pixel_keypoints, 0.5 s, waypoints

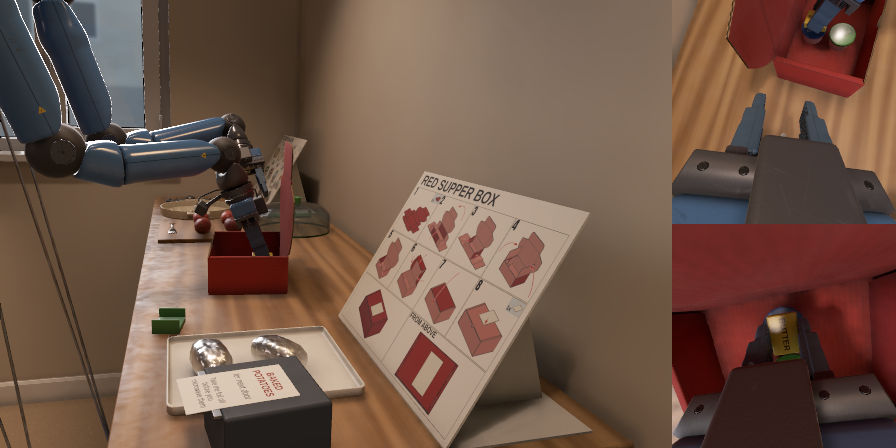R -163 59 1232, 33 91 23, 15 19 -97, 31. L -204 -78 1421, 35 82 -46, -93 23 -30, 40. Base. Camera 359, 4 -98 -19

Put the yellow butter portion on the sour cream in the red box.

R405468501425539505425549497 L406398500 B500500500
